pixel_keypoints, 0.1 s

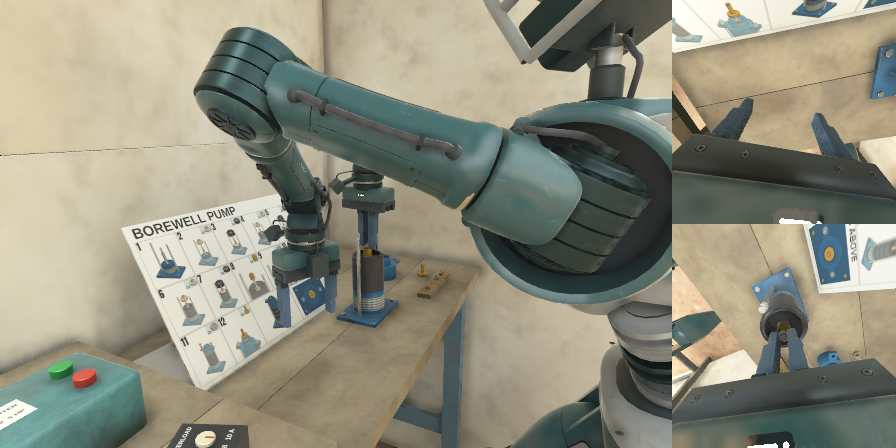R 72 37 916, 3 97 24, -76 -14 63, 12. L -48 156 727, 2 97 23, 81 -15 56, 82. Base. Camera 410, -3 -98 -22

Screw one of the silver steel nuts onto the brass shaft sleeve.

R531443499535523504527520496 L469533500 B500500500
